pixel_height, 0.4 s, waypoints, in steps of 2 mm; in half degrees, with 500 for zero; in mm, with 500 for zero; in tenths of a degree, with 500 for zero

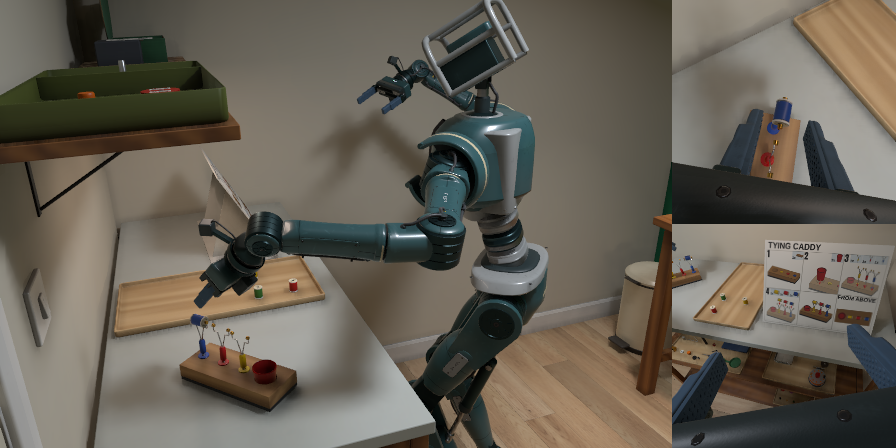R 107 301 1843, -75 42 -50, -61 -16 78, 110. L -261 506 962, -60 72 34, 50 1 87, 38. Base. Camera 1536, -1 36 93, 100 4 0

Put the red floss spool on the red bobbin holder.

R372104617 L224266533494496487516 B500500500
